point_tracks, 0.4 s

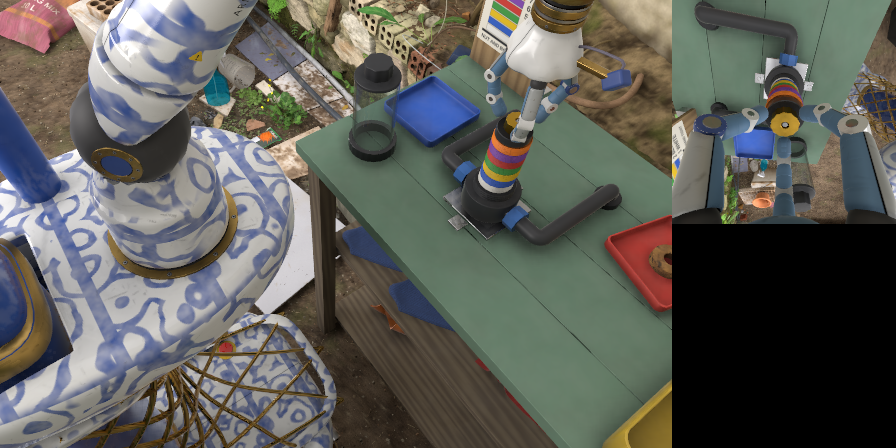R 247 -143 718, 0 58 81, -97 20 -14, 41, tips 0 -29 146, 25 14 146, -25 14 147. Base. Camera 1499, 0 -57 -82
0: (547.6, 40.0, 0.621)
1: (539.6, 113.0, 0.723)
2: (497.7, 120.8, 0.714)
3: (0.000, -0.029, 0.146)
4: (0.025, 0.014, 0.146)
5: (-0.025, 0.014, 0.147)
base: (0.000, 0.000, 0.000)

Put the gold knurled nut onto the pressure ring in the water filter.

0: (547.6, 40.6, 0.621)
1: (536.4, 109.5, 0.727)
2: (501.2, 125.4, 0.710)
3: (0.000, -0.028, 0.146)
4: (0.024, 0.013, 0.146)
5: (-0.025, 0.015, 0.147)
